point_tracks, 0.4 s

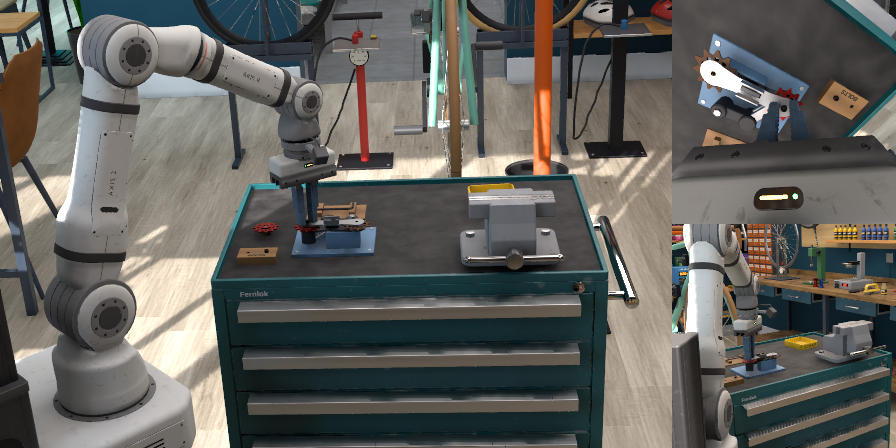R -53 -13 2027, 6 92 39, -87 24 -42, 13. Base. Camera 856, -6 -92 -40
0: (300.8, 153.2, 1.980)
1: (313.7, 213.4, 2.034)
2: (297.6, 217.8, 2.020)
base: (0.000, 0.000, 0.000)

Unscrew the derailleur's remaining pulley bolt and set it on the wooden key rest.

0: (301.1, 153.0, 1.980)
1: (314.3, 216.2, 2.021)
2: (297.6, 214.6, 2.033)
